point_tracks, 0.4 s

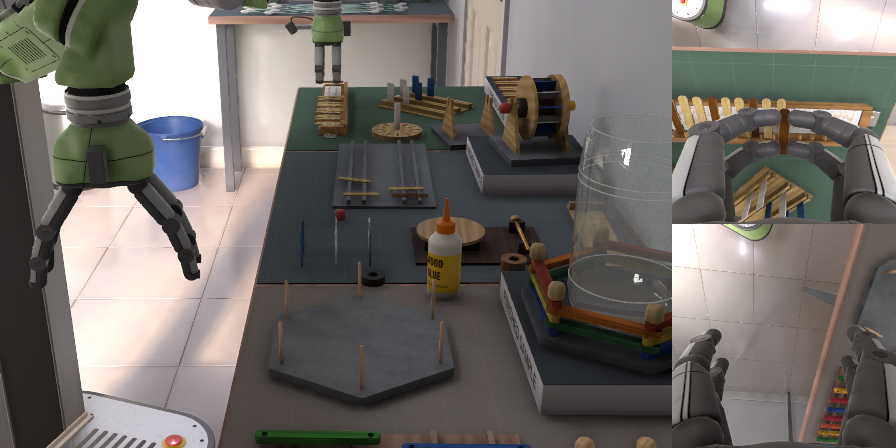R -218 40 877, 1 92 38, 99 -5 10, 126, tips 18 -74 147, 18 74 147, -18 74 147, -18 -74 147. L -16 -307 1916, 1 93 38, 1 -38 93, 5, tips 18 11 130, 18 -11 131, -18 -11 130, -18 11 131. Base. Camera 503, -1 -92 -39
0: (102.9, 147.9, 0.831)
1: (41.3, 266.9, 0.870)
2: (190.2, 258.8, 0.884)
3: (0.018, -0.074, 0.147)
4: (0.018, 0.074, 0.147)
5: (-0.018, 0.074, 0.147)
6: (-0.018, -0.074, 0.147)
10: (326.8, 26.9, 1.870)
11: (327.7, 81.1, 1.927)
12: (327.5, 83.8, 1.904)
13: (0.018, 0.011, 0.130)
14: (0.018, -0.011, 0.131)
15: (-0.018, -0.011, 0.130)
16: (-0.018, 0.011, 0.131)
base: (0.000, 0.000, 0.000)

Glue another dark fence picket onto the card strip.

0: (102.9, 148.0, 0.831)
1: (41.3, 267.0, 0.870)
2: (190.2, 258.9, 0.884)
10: (325.5, 29.2, 1.885)
11: (326.4, 83.1, 1.941)
12: (326.2, 85.2, 1.922)
13: (0.018, 0.008, 0.129)
14: (0.018, -0.006, 0.128)
15: (-0.018, -0.006, 0.127)
16: (-0.018, 0.006, 0.128)
